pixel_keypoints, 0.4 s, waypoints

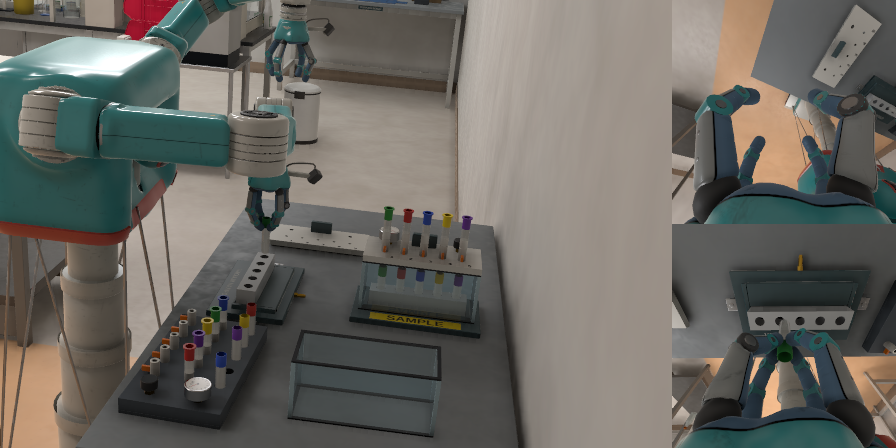R -134 -2 1657, -8 93 35, -79 15 -59, 11, tips 0 -11 123, 12 0 123, 0 14 123, -12 0 123. L -108 -347 1977, -9 93 36, 89 24 -40, 71, tips 0 42 123, 42 0 123, 0 -42 123, -42 0 123. Base. Camera 1555, 8 -93 -36

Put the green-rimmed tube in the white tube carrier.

R436413525437499523429500527t500511494i488502494m500483490r515502492 L456197500471281499435271501t500501500i500500500m500500500r499500500 B500500500
